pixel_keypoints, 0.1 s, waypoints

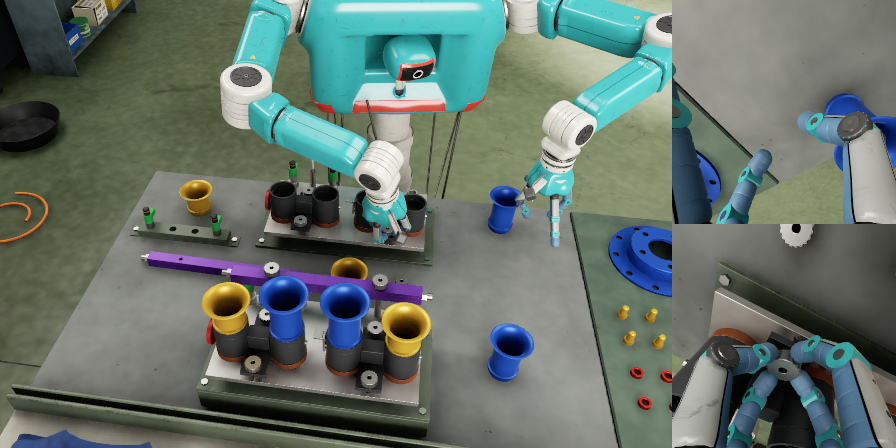R 104 10 1193, 14 51 85, -88 -32 34, 19, tips 0 -16 122, 16 0 122, 0 16 122, -17 0 122. L 412 -22 1194, 0 72 70, -100 2 -3, 34, tips 0 24 123, 96 0 109, 0 -23 123, -96 0 109. Base. Camera 916, 0 -72 -69

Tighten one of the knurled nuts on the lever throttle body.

R546458499556508501544502497t500529478i461500466m500460465r539500466 L716413500687484500716482500t500500500i500500500m500500500r501500501 B500500499
